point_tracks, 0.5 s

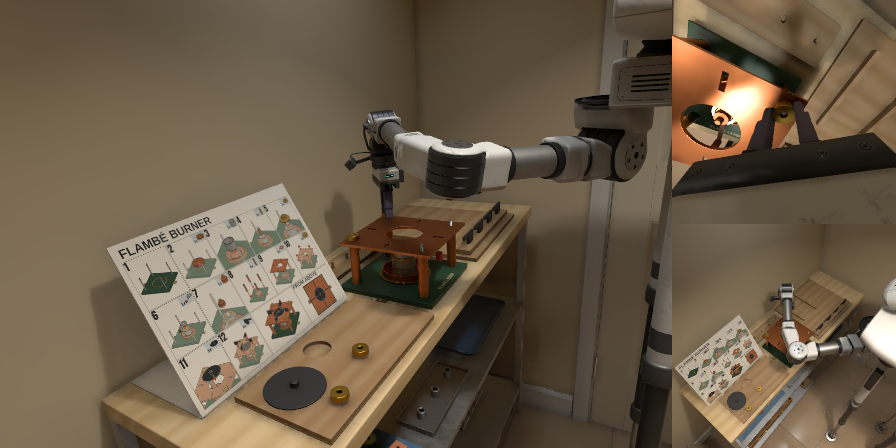R 133 -31 1160, 10 95 31, -11 -30 95, 28. Base. Camera 482, -10 -95 -31
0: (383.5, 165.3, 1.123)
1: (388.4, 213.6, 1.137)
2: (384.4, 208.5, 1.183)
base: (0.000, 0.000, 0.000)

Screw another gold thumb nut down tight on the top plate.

0: (383.5, 165.3, 1.123)
1: (383.2, 211.9, 1.155)
2: (389.5, 210.2, 1.164)
